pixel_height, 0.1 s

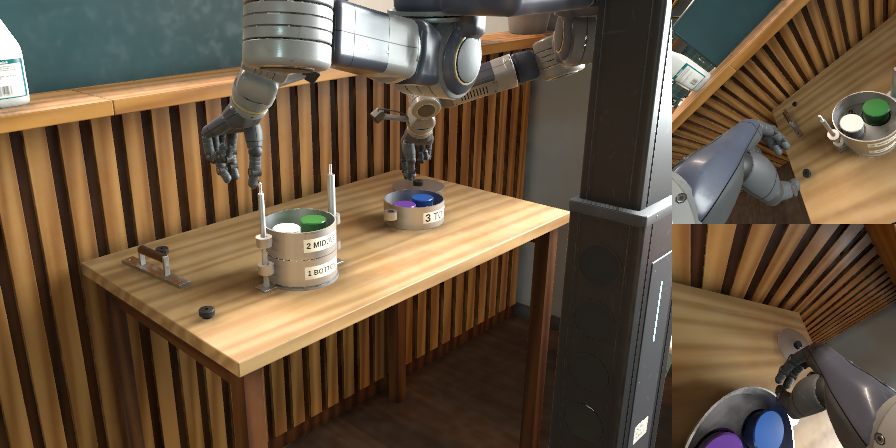R 171 487 1679, 0 100 0, -2 0 100, 1, tips 16 42 120, 23 57 123, 6 58 122, -10 41 65, -21 40 58. L -165 322 1128, 0 100 0, 68 0 -73, 44, tips 15 -17 124, 23 -77 126, 6 -76 125, -10 -40 66, -21 -39 60. Base. Camera 579, -1 34 94, 100 2 0

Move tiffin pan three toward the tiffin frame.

R409178084500500500501t500496502i500502501m500502501r500500500l500500501 L240175257500500500499t500500500i500500500m500499500l500500499 B500500500
